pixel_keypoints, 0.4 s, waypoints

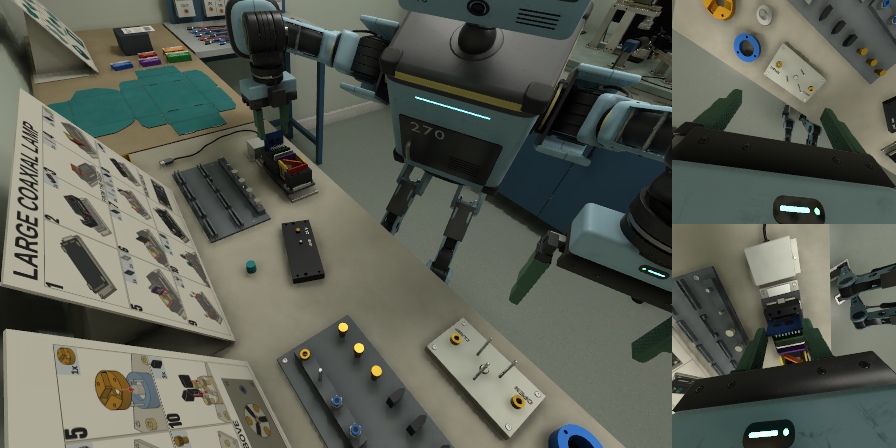R -149 -220 773, -5 71 71, 82 -38 44, 49. L 257 100 347, -5 71 70, -85 -40 34, 110. Base. Camera 1349, 6 -71 -70

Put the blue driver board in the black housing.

R433300524426378525448368519 L824525500 B500500500
